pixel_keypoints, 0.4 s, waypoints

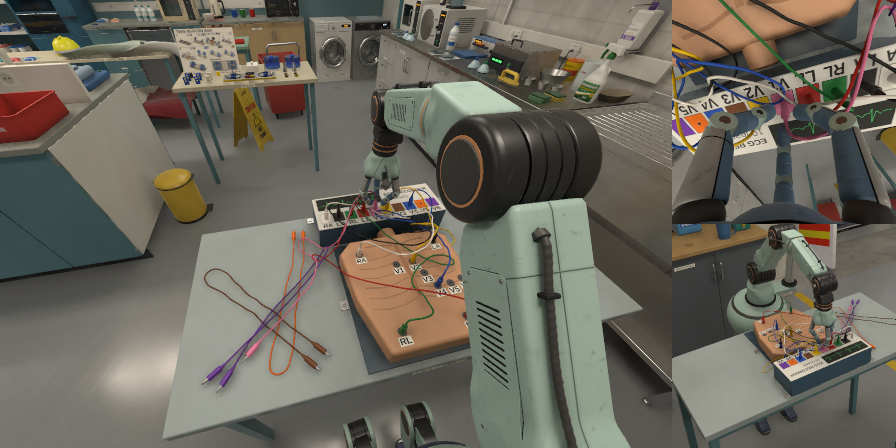R 117 -72 711, 0 70 72, -85 -38 37, 24, tips 0 -20 146, 17 10 146, -17 10 146. Base. Head -13 46. Camera 587, 0 -70 -72

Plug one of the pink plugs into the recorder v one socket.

R544405505545463507534457502t500504500i497498500m504498500 B500500500 E500500
